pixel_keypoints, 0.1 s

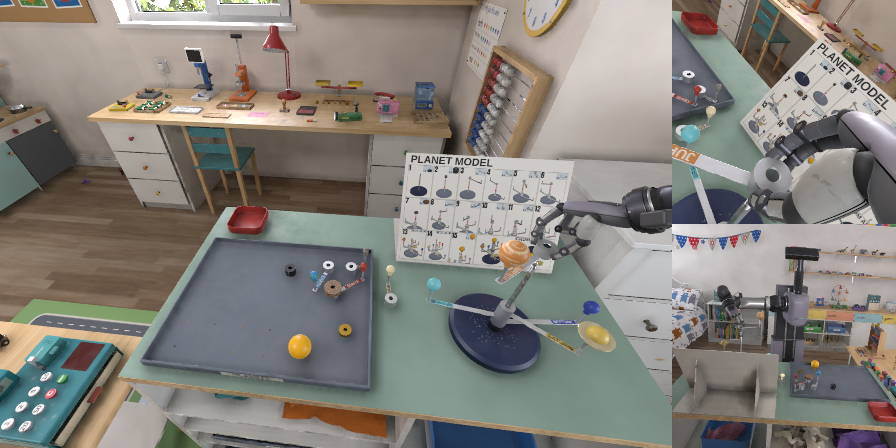R 359 38 503, -36 77 52, -30 -63 72, 22, tips 13 22 104, 21 56 105, 5 57 105, -9 36 47. Base. Head -8 41. Camera 1438, 0 -76 -66

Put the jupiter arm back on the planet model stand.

R761458525711552533698534511t502522492i498491497m500489496r500499500 B500500500
